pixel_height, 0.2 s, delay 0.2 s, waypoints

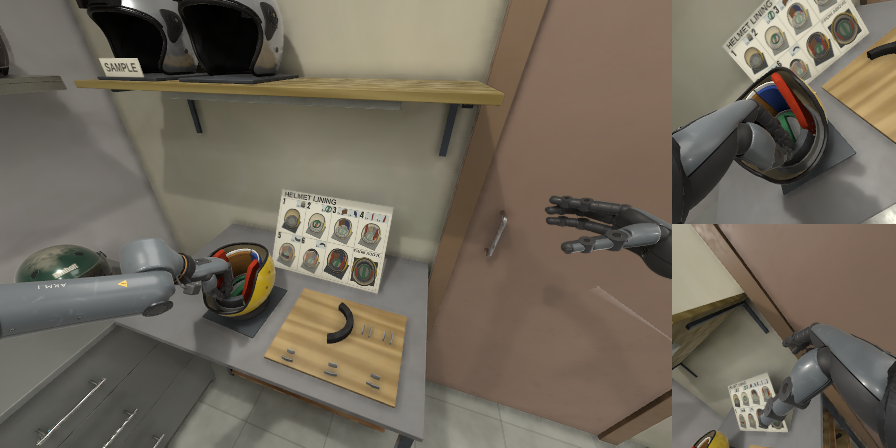R 383 232 347, -87 23 44, 43 -10 90, 96, tips 17 -13 122, 29 106 123, 6 107 125, -18 107 121. L -290 500 432, 1 100 1, -37 1 -93, 0, tips 17 -41 123, 24 -52 124, 6 -55 124, -13 -40 62. Base. Camera 615, 0 55 83, 100 0 0

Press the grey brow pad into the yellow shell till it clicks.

R561222383500500500500 L223298095498500500501t501496499i500503499m500502500r500500500 B500500500
